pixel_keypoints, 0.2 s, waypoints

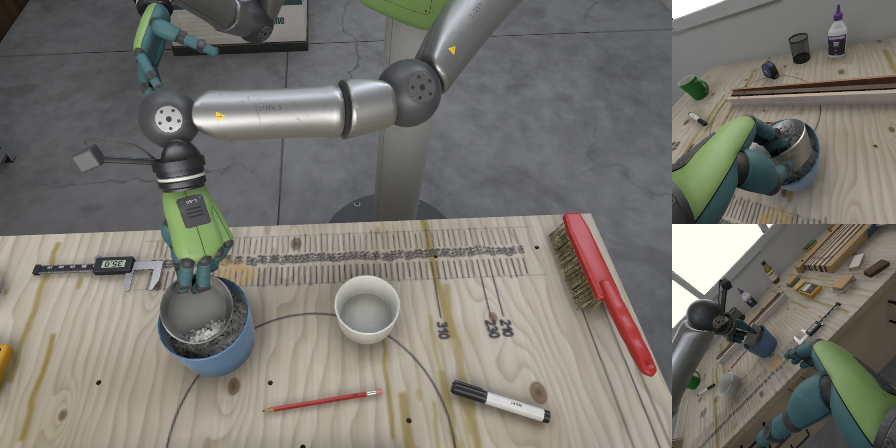R -249 -252 775, 77 64 -2, -63 75 -19, 96, tips 15 -12 123, 21 106 124, 4 106 125, -13 107 122, -28 104 102. L -213 77 652, -26 68 68, -55 -69 47, 0, tips 16 -43 121, 24 -56 124, 6 -56 124, -10 -43 56, -22 -42 51. Camera 696, -3 -59 -81

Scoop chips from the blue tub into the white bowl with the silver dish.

R298208500 L345453491347555477349569469t498474486i496516492m499514492r500501500l501501501
